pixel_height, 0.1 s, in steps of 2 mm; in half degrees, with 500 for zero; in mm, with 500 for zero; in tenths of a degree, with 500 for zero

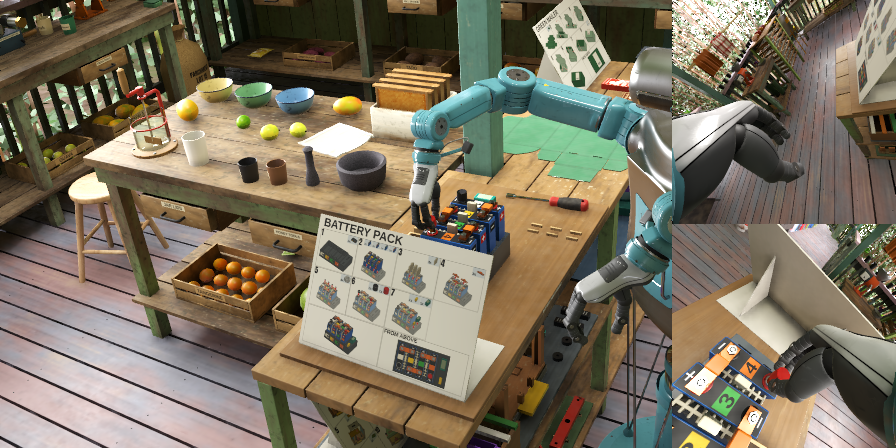R 102 975 1600, 14 98 14, -54 19 -82, 15, tips 15 30 124, 21 58 125, 4 62 125. L 312 841 997, 0 100 0, 99 0 13, 43, tips 15 -18 125, 21 -76 126, 5 -76 126. Base. Camera 2036, -6 51 86, 99 12 0

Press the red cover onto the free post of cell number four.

R431220529499500500486t502515495i499490496m500496498 L598329598500500500499t500500500i500500500 B500500500
